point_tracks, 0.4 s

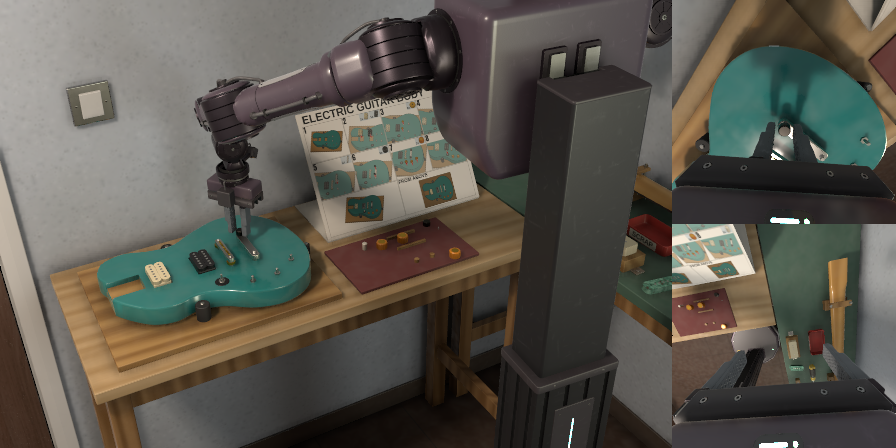R 509 -350 1748, 3 85 52, 93 -22 30, 110. L -211 9 1805, 3 85 52, 89 21 -40, 25. Base. Camera 1045, -3 -85 -52
0: (583.2, 0.6, 1.685)
1: (550.1, 62.1, 1.728)
2: (601.7, 52.0, 1.768)
10: (232.8, 178.7, 1.742)
11: (246.9, 229.3, 1.796)
12: (229.5, 224.9, 1.814)
base: (0.000, 0.000, 0.000)

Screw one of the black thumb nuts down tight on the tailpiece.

0: (583.2, 0.6, 1.685)
1: (550.1, 62.1, 1.728)
2: (601.8, 52.0, 1.768)
10: (233.0, 179.2, 1.742)
11: (248.3, 224.8, 1.813)
12: (228.9, 230.0, 1.798)
